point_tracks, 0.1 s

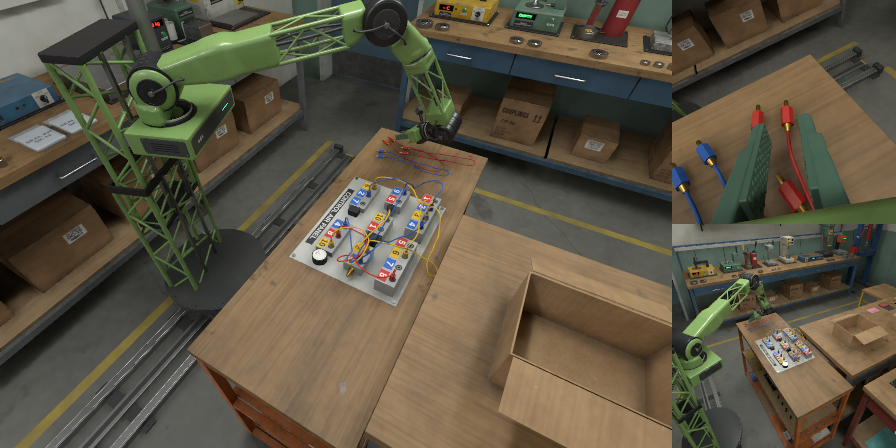R 265 -373 1502, -58 -7 81, 72 -51 47, 26. Base. Camera 883, 0 -68 -73
0: (419.9, 130.6, 1.405)
1: (394.4, 136.9, 1.491)
2: (401.4, 132.6, 1.513)
base: (0.000, 0.000, 0.000)

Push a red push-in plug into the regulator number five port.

0: (413.2, 130.8, 1.422)
1: (389.3, 136.6, 1.513)
2: (396.8, 132.7, 1.534)
